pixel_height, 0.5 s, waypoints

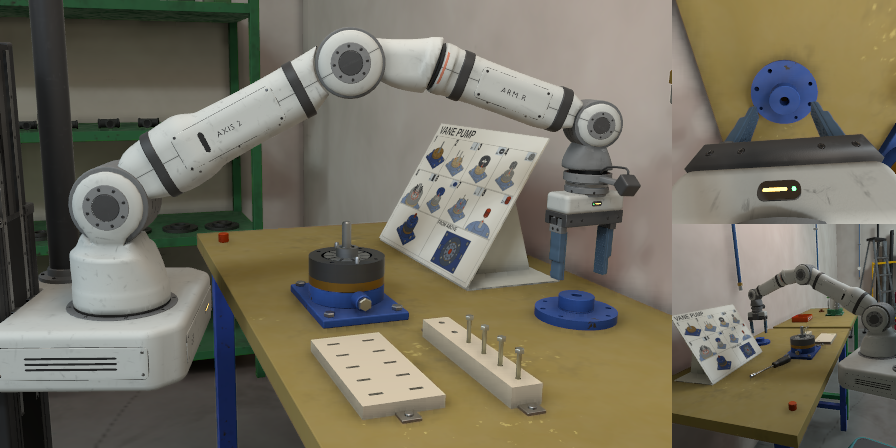R 379 289 1062, -1 100 0, -91 -1 -41, 76. Base. Camera 368, 0 20 98, 100 0 0

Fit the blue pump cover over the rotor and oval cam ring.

R576298029500499499500
